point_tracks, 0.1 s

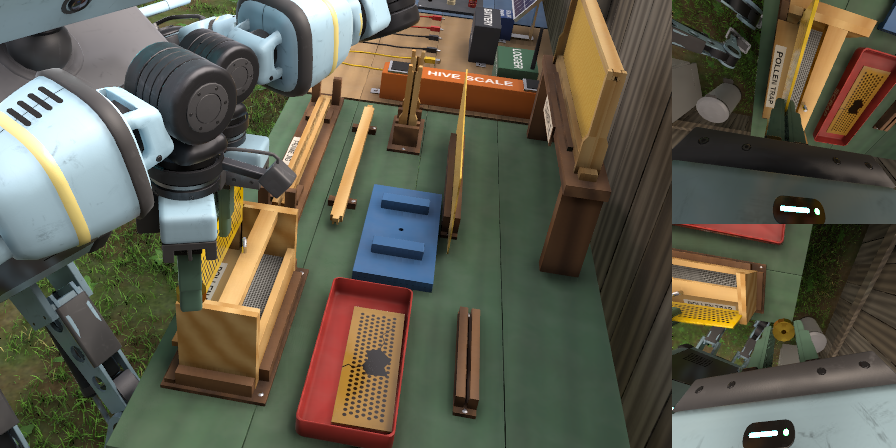R -145 62 738, -8 82 57, 21 57 -80, 28. L -145 1 930, -7 83 56, 98 15 -10, 2. Base. Camera 698, 8 -82 -57
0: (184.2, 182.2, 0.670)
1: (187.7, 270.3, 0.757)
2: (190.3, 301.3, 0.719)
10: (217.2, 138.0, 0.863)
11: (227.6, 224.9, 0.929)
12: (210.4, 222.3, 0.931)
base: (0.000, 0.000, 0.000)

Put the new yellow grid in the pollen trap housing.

0: (183.9, 181.9, 0.670)
1: (188.2, 278.8, 0.746)
2: (189.3, 291.6, 0.730)
10: (217.2, 138.9, 0.864)
11: (226.7, 225.7, 0.930)
12: (211.1, 223.3, 0.932)
